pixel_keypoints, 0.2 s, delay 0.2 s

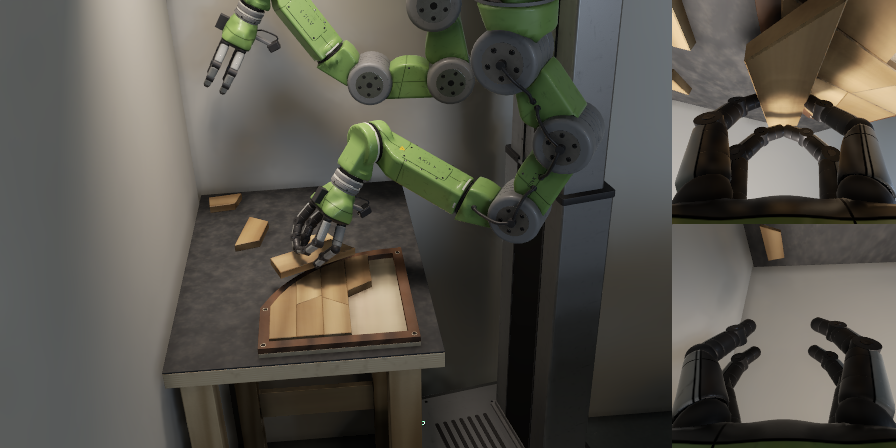R -259 -319 1798, -47 78 41, 4 48 -88, 60, tips 18 -38 147, 18 38 147, -18 38 147, -18 -38 147. L -61 55 1617, -50 83 23, 46 48 -75, 43, tips 19 28 147, 18 -31 147, -18 -5 140, -18 5 140. Base. Camera 910, -6 -87 -49

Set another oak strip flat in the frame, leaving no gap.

R405210500383272502380292498t500500500i500500500m500500500r500500500 L524479475517575465495564446t500472489i500541483m500512493r500487493 B500500500
